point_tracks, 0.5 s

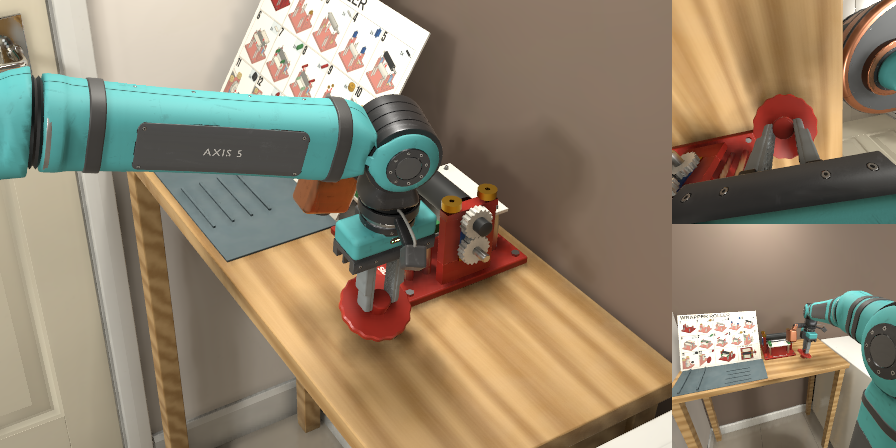R 51 86 1224, -5 77 64, -87 28 -41, 26. Base. Camera 837, 0 -82 -57
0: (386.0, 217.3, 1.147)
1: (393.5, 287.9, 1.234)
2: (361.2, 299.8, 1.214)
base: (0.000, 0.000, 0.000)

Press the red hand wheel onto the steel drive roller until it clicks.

0: (505.4, 271.7, 1.120)
1: (468.1, 288.7, 1.236)
2: (444.7, 297.8, 1.221)
